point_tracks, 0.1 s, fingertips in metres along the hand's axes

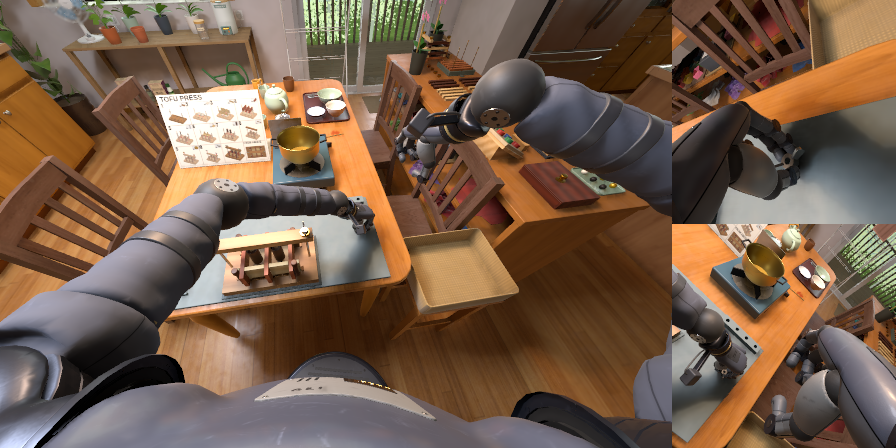R 157 -117 487, 0 59 81, -35 -76 55, 22, tips 17 21 106, 17 73 108, 6 44 74, -10 40 66, -21 39 60. L 95 21 824, 0 59 81, -85 43 -32, 11, tips 15 -31 124, 24 -57 126, 6 -57 126, -10 -41 65, -21 -39 58. Base. Camera 701, 0 -59 -80
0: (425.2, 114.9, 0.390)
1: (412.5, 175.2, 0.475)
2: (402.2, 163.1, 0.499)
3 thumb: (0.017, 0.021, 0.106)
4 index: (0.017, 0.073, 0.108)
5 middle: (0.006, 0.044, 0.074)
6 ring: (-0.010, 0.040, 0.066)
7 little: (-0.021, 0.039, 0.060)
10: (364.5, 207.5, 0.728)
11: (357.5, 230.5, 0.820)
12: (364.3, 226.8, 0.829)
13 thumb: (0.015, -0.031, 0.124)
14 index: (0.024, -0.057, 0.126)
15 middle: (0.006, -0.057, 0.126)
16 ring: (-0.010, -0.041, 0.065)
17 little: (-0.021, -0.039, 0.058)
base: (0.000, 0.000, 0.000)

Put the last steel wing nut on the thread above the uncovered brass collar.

0: (425.1, 114.9, 0.391)
1: (412.5, 175.1, 0.476)
2: (402.2, 163.0, 0.499)
3 thumb: (0.017, 0.021, 0.107)
4 index: (0.016, 0.074, 0.108)
7 little: (-0.021, 0.039, 0.059)
10: (364.2, 207.7, 0.729)
11: (358.5, 230.0, 0.822)
12: (362.9, 227.6, 0.829)
13 thumb: (0.017, -0.047, 0.119)
14 index: (0.022, -0.049, 0.123)
15 middle: (0.006, -0.050, 0.122)
16 ring: (-0.010, -0.041, 0.062)
17 little: (-0.020, -0.039, 0.055)
